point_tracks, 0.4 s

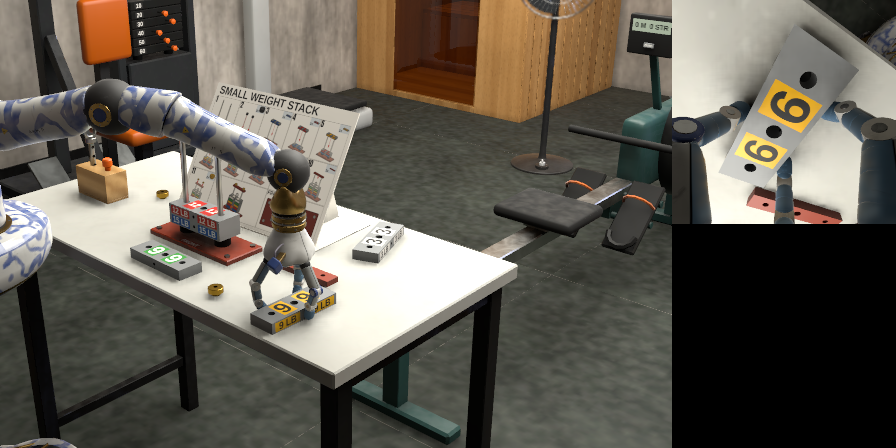R -82 143 1624, -1 92 38, -73 -27 63, 76, tips 0 -46 147, 40 24 147, -39 23 147. Base. Camera 773, 0 -92 -39
0: (288.4, 241.2, 1.578)
1: (308.2, 311.0, 1.594)
2: (271.1, 294.0, 1.654)
3: (0.000, -0.046, 0.147)
4: (0.040, 0.024, 0.147)
5: (-0.039, 0.023, 0.147)
base: (0.000, 0.000, 0.000)

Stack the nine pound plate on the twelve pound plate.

0: (288.4, 241.2, 1.578)
1: (295.6, 305.2, 1.614)
2: (283.2, 299.5, 1.634)
3: (0.000, -0.016, 0.138)
4: (0.005, 0.003, 0.133)
5: (-0.004, 0.002, 0.132)
